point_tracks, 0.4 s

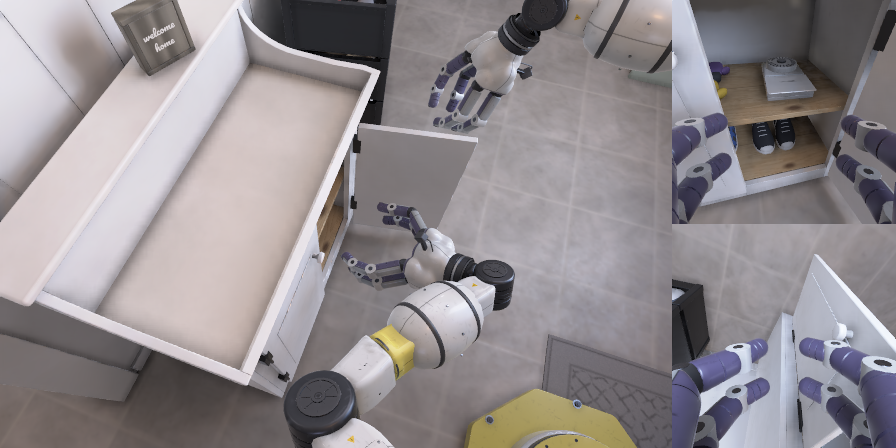R 296 -298 1117, -40 44 81, 9 89 -44, 39, tips 29 -32 234, 29 32 234, -29 32 234, -29 -33 234. L 92 40 1123, -76 -28 59, 56 -75 36, 148, tips 29 87 234, 29 -86 234, -29 -86 235, -29 86 235. Camera 1432, -1 -45 -89
0: (475.6, 79.4, 1.020)
1: (443.4, 103.2, 1.130)
2: (448.0, 120.3, 1.104)
3: (0.029, -0.032, 0.234)
4: (0.029, 0.032, 0.234)
5: (-0.029, 0.032, 0.234)
6: (-0.029, -0.033, 0.234)
10: (407.7, 252.2, 1.052)
11: (385.4, 214.6, 1.152)
12: (352.4, 262.1, 1.093)
13: (0.029, 0.087, 0.234)
14: (0.029, -0.086, 0.234)
15: (-0.029, -0.086, 0.235)
16: (-0.029, 0.086, 0.235)

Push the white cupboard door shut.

0: (476.3, 88.4, 1.006)
1: (443.7, 111.5, 1.116)
2: (448.3, 129.2, 1.090)
3: (0.029, -0.033, 0.234)
4: (0.029, 0.033, 0.235)
5: (-0.029, 0.033, 0.235)
6: (-0.029, -0.032, 0.235)
10: (391.5, 297.6, 0.994)
11: (383.3, 251.4, 1.098)
12: (334.8, 291.8, 1.050)
14: (0.029, -0.087, 0.234)
15: (-0.029, -0.087, 0.235)
16: (-0.029, 0.086, 0.234)
